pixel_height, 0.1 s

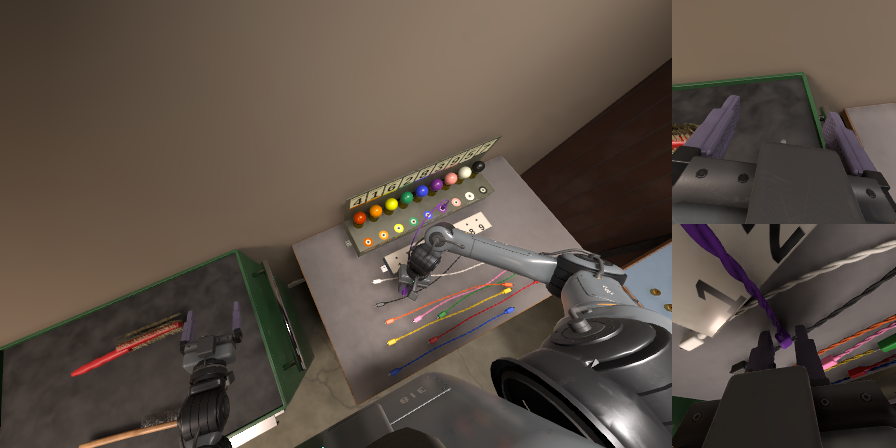R 248 878 97, -6 94 -32, 98 0 -19, 26. L -304 639 13, -27 40 87, 96 18 22, 94. Base. Head -25 68. Camera 904, 0 93 37, 100 0 0

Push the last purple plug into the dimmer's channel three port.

R404288026500500500474 B500500500 E501500
